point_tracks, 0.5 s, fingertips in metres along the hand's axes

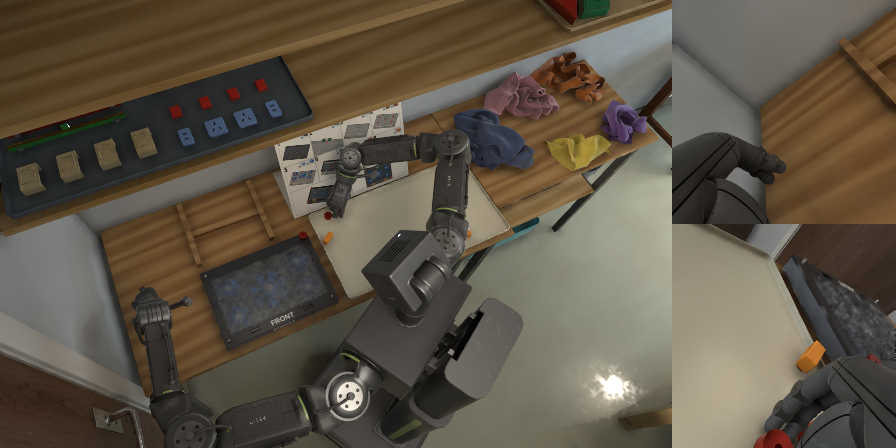R 16 -42 1548, -4 46 88, -40 80 -44, 19, tips 13 21 105, 20 52 106, 5 54 105, -8 34 54, -18 33 49. L -464 218 1266, -4 47 88, 64 69 -34, 81, tips 13 11 103, 20 -89 104, 5 -90 105, -9 -33 55, -18 -33 50. Base. Camera 1362, 4 -47 -88
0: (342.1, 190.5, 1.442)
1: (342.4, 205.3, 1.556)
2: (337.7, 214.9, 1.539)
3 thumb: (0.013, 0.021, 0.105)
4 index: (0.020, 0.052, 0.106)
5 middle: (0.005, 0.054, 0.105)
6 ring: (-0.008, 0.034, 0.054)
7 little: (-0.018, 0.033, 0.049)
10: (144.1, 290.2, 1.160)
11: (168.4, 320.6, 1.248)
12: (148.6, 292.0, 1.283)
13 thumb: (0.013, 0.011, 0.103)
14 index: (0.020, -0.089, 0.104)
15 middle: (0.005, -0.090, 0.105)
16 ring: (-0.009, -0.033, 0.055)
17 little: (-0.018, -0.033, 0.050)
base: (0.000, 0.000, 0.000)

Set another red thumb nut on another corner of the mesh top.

0: (340.2, 184.9, 1.390)
1: (339.7, 202.6, 1.502)
2: (336.7, 208.6, 1.491)
3 thumb: (0.014, 0.031, 0.103)
4 index: (0.019, 0.045, 0.103)
5 middle: (0.005, 0.049, 0.103)
6 ring: (-0.008, 0.034, 0.051)
7 little: (-0.017, 0.033, 0.046)
10: (144.1, 290.2, 1.160)
11: (168.4, 320.5, 1.249)
12: (148.6, 292.0, 1.283)
13 thumb: (0.014, 0.011, 0.103)
14 index: (0.020, -0.089, 0.105)
17 little: (-0.018, -0.033, 0.051)
